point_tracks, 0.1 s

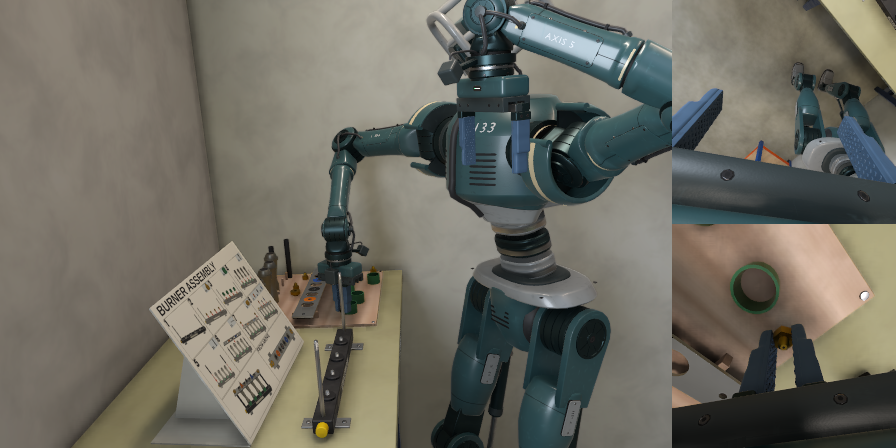R 19 215 1573, 9 97 24, 81 7 -59, 16. L 232 -94 897, 8 97 23, -39 -18 90, 110. Base. Camera 615, -8 -97 -24
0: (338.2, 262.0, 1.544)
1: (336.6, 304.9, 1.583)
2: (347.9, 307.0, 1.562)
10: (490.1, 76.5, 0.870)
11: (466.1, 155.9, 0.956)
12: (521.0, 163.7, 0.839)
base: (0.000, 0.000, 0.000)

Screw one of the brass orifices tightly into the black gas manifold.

0: (336.4, 247.7, 1.518)
1: (337.2, 292.2, 1.552)
2: (343.8, 293.3, 1.540)
10: (489.9, 76.4, 0.870)
11: (465.9, 155.8, 0.956)
12: (520.8, 163.6, 0.839)
